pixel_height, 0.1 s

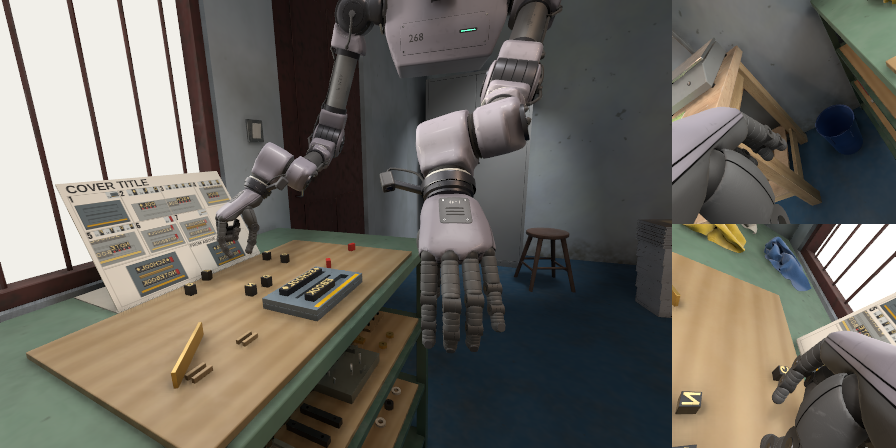R -234 198 701, -1 100 -2, -88 -2 -47, 16, tips 15 25 124, 22 68 125, 5 44 74, -11 40 66, -27 37 59. L 111 187 352, 0 100 0, 25 0 97, 96, tips 15 12 123, 26 -105 124, 5 -106 125, -16 -106 122, -40 -102 103. Base. Camera 292, -1 21 98, 100 5 0

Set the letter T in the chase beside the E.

R221249091501551500500t500500500i500500500m500500500r500501499l500500500 L436309104 B500500500
